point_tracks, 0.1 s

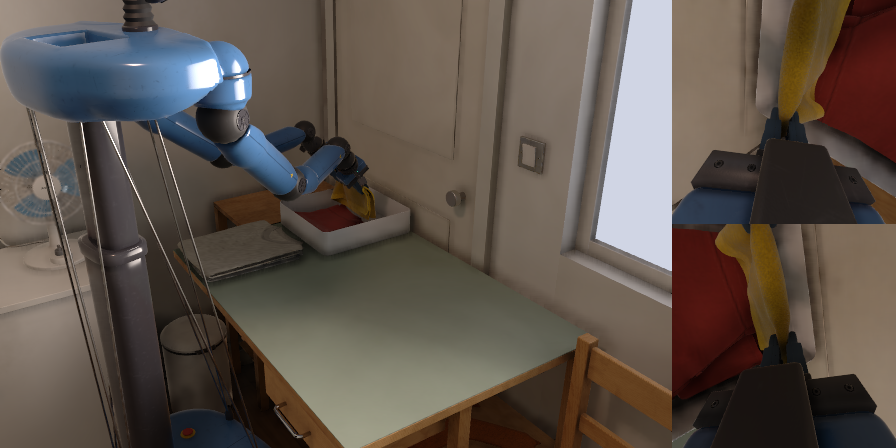R 87 -121 2196, 37 50 79, 68 -72 13, 12. L 11 -171 2312, 52 61 60, -68 72 -14, 13. Base. Camera 949, -2 -91 -41
0: (348.5, 166.7, 2.102)
1: (357.8, 190.3, 2.194)
2: (364.3, 183.5, 2.199)
10: (319.9, 151.6, 2.240)
11: (334.9, 177.8, 2.310)
12: (341.2, 171.2, 2.314)
base: (0.000, 0.000, 0.000)

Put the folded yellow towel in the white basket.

0: (348.4, 166.6, 2.102)
1: (358.2, 189.7, 2.194)
2: (363.8, 183.9, 2.198)
10: (319.7, 151.6, 2.239)
11: (335.3, 177.2, 2.310)
12: (340.6, 171.6, 2.314)
